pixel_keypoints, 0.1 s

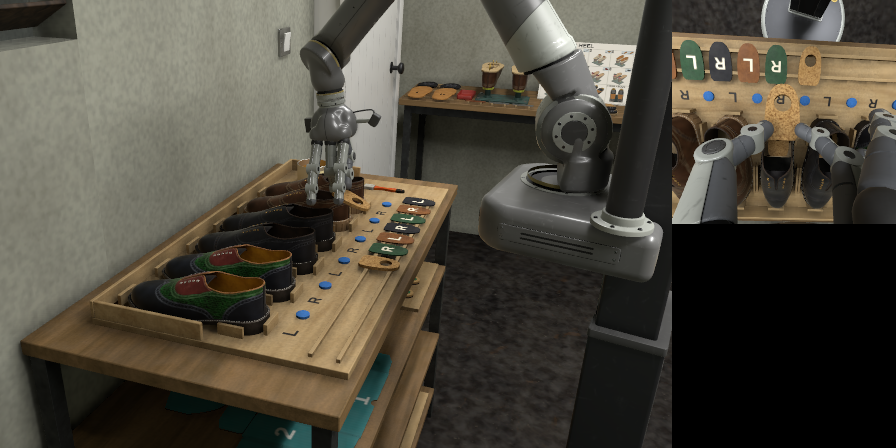R 14 -88 1417, 13 93 33, -33 36 -88, 28, tips 0 -26 176, 30 113 166, 0 25 178, -30 112 167. Base. Camera 641, 2 -92 -39

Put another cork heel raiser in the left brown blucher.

R501335523504409522499416532t500503499i500499500m500495498r500501500 B500500500
